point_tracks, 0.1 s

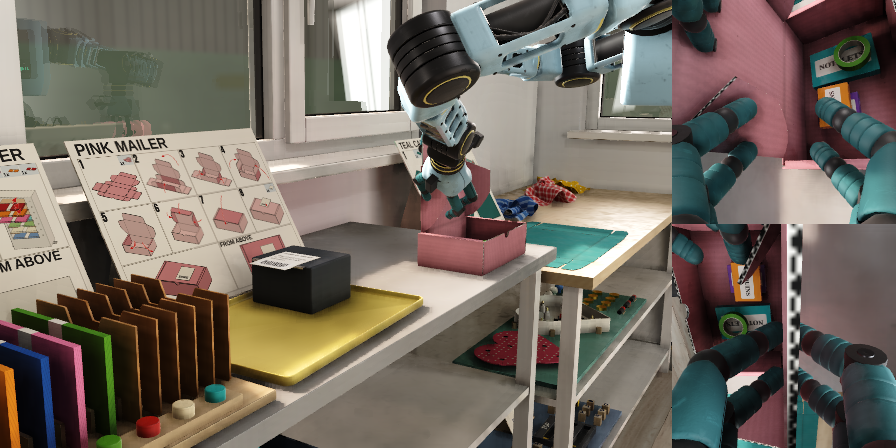R 219 -118 1439, 0 98 19, -82 -11 57, 0, tips 19 -5 131, 19 7 131, -19 7 130, -19 -6 130. L 208 -50 1355, 11 44 89, 70 61 -38, 39, tips 19 29 131, 19 -26 130, -19 -28 131, -19 28 131. Base. Camera 344, 0 -98 -19
0: (444.7, 104.7, 1.416)
1: (447.7, 165.1, 1.433)
2: (438.8, 164.5, 1.444)
3: (0.019, -0.005, 0.131)
4: (0.019, 0.007, 0.131)
5: (-0.019, 0.007, 0.130)
6: (-0.019, -0.006, 0.130)
10: (446.0, 164.6, 1.248)
11: (455.7, 206.3, 1.344)
12: (432.4, 187.9, 1.366)
13: (0.019, 0.029, 0.131)
14: (0.019, -0.026, 0.130)
15: (-0.019, -0.028, 0.131)
16: (-0.019, 0.028, 0.131)
base: (0.000, 0.000, 0.000)

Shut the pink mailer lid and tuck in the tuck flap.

0: (444.7, 104.8, 1.416)
1: (447.7, 165.1, 1.433)
2: (438.8, 164.5, 1.444)
3: (0.019, 0.012, 0.122)
4: (0.019, -0.021, 0.113)
5: (-0.019, -0.019, 0.114)
6: (-0.019, 0.018, 0.115)
10: (446.5, 162.7, 1.229)
11: (460.6, 206.6, 1.320)
12: (434.4, 189.4, 1.346)
14: (0.019, -0.029, 0.132)
